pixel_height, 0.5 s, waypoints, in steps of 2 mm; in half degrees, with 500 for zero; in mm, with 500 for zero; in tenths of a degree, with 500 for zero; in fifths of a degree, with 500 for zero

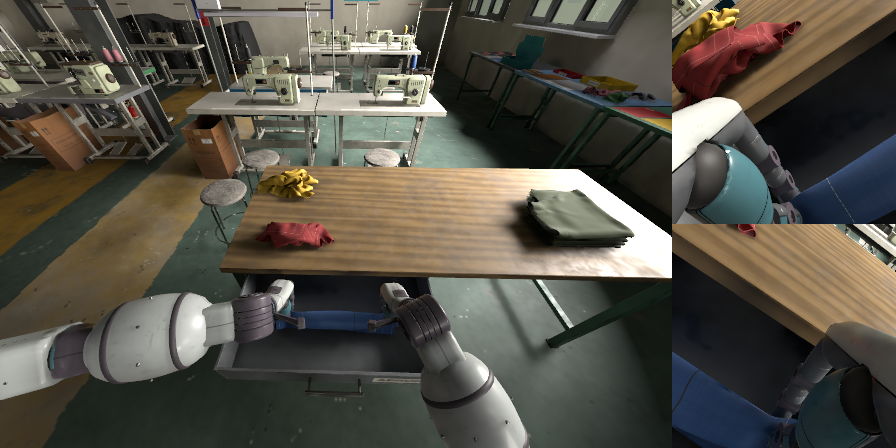R 157 691 296, 0 100 -3, 2 3 100, 0, tips 20 47 153, 28 67 154, 6 67 154. L -154 692 308, -1 100 -2, -1 -2 -100, 0, tips 22 -42 153, 30 -63 155, 7 -62 154. Base. Head 0 45. Camera 1471, 0 71 71, 100 0 0

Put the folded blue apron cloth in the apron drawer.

R385331372488500500500t506537482i501478490m500490495 L286327372488500500500t505461483i499527487m500512493 B500500500
